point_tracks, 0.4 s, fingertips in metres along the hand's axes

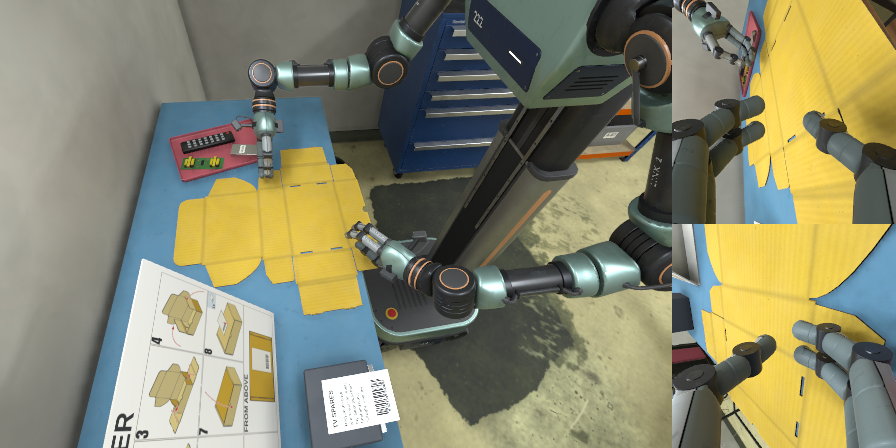R -181 -136 841, 1 99 12, -28 -11 95, 13, tips 0 -15 145, 12 15 147, -12 15 147. L 48 34 712, -66 -35 66, 33 65 69, 30, tips 0 24 146, 12 -23 147, -12 -23 147. Base. Camera 662, 6 -59 -81
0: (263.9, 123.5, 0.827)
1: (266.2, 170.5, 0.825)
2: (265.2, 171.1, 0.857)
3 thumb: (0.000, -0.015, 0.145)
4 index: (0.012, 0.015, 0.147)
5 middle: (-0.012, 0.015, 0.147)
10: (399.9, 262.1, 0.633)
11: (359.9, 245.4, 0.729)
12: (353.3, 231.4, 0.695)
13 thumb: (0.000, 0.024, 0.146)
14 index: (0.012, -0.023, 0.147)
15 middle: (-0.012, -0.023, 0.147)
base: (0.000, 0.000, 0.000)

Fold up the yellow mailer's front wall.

0: (254.6, 134.2, 0.819)
1: (261.5, 180.0, 0.804)
2: (261.7, 181.9, 0.837)
3 thumb: (0.000, -0.016, 0.145)
10: (423.8, 253.8, 0.705)
11: (381.8, 231.1, 0.784)
12: (380.8, 219.3, 0.743)
14 index: (0.012, -0.023, 0.146)
15 middle: (-0.012, -0.023, 0.146)
